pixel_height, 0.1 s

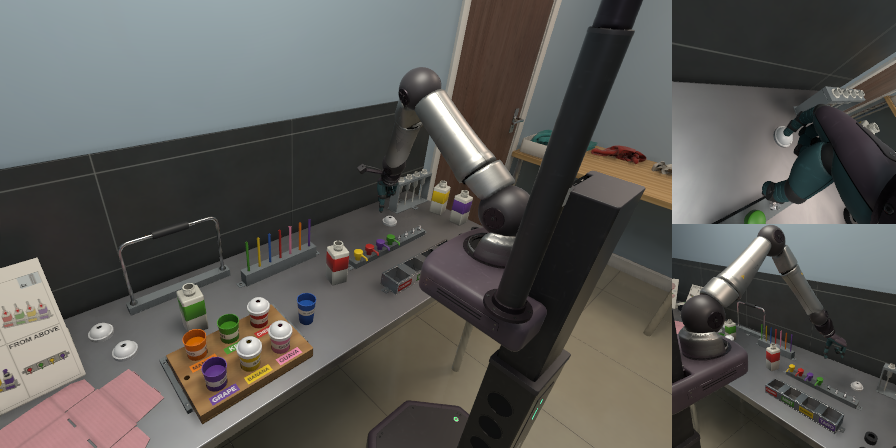R 204 677 1287, 0 100 -1, 5 1 100, 46, tips 15 5 124, 15 88 125, 6 44 74, -10 40 66, -21 39 59. Base. Camera 828, 3 52 86, 100 -5 0

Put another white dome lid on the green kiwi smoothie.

R386198143500516500499t500500500i500500500m500500500r500500500l500500499 B500500500
